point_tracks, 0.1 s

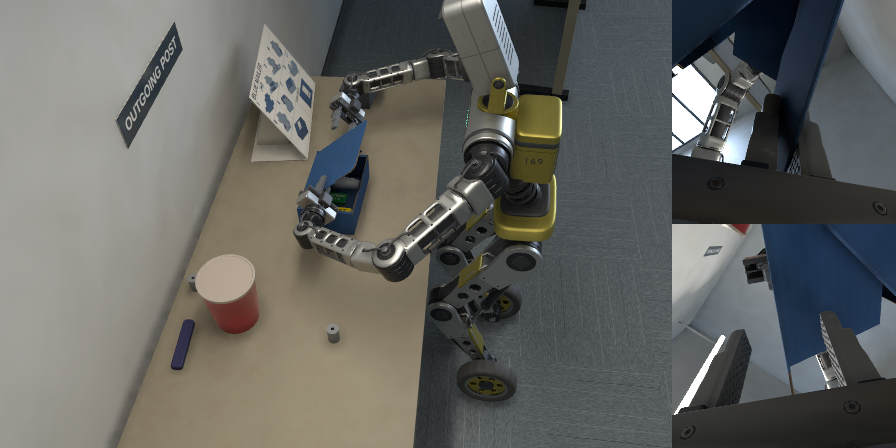R 19 -283 2072, -18 80 -58, 68 52 51, 55. L -31 -121 1942, 22 -72 65, -71 -58 -40, 9. Base. Camera 1501, -8 -67 -73
0: (347.8, 103.9, 2.141)
1: (332.6, 123.7, 2.053)
2: (349.3, 138.2, 2.091)
10: (314.2, 210.5, 1.864)
11: (320.7, 177.8, 1.936)
12: (328.0, 183.9, 1.948)
base: (0.000, 0.000, 0.000)

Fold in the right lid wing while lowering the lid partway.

0: (338.4, 88.2, 2.096)
1: (325.9, 113.7, 2.019)
2: (341.4, 126.3, 2.069)
10: (314.2, 210.9, 1.864)
11: (321.8, 178.8, 1.938)
12: (326.9, 183.0, 1.946)
